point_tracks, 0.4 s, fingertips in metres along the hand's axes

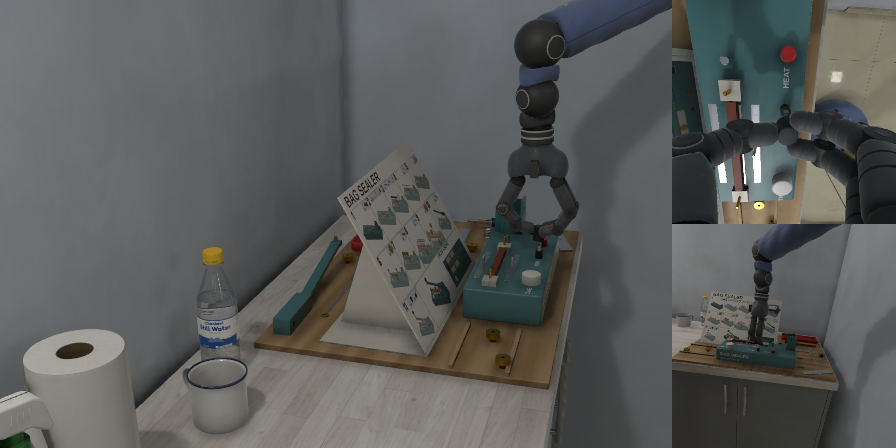R 388 18 1575, 8 95 30, 93 3 -35, 8, tips 0 -16 158, 15 15 160, -15 14 160. Base. Camera 657, -3 -95 -32
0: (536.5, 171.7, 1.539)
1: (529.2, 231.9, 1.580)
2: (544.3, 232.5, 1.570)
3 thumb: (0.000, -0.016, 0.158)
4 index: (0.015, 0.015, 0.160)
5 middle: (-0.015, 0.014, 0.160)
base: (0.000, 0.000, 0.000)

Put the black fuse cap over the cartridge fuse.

0: (537.0, 171.4, 1.543)
1: (531.9, 231.4, 1.583)
2: (542.5, 231.9, 1.576)
3 thumb: (0.000, -0.013, 0.156)
4 index: (0.015, 0.011, 0.159)
5 middle: (-0.015, 0.011, 0.159)
